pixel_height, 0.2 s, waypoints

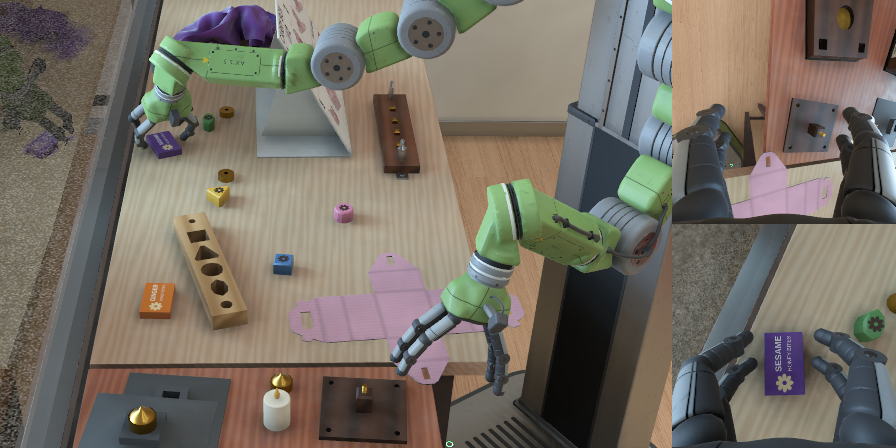R -318 1145 1976, -21 87 45, 90 -1 44, 67, tips 18 -42 147, 18 42 146, -18 42 146, -18 -41 147. L 193 1059 1181, -28 93 -23, -94 -31 -10, 126, tips 18 74 147, 18 -74 147, -18 -74 147, -18 74 147. Base. Camera 1175, 2 57 82, 100 -3 0

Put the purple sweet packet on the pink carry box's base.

R160133025501500501501t500500500i500500500m500500500r500500500 L448370116 B500500500
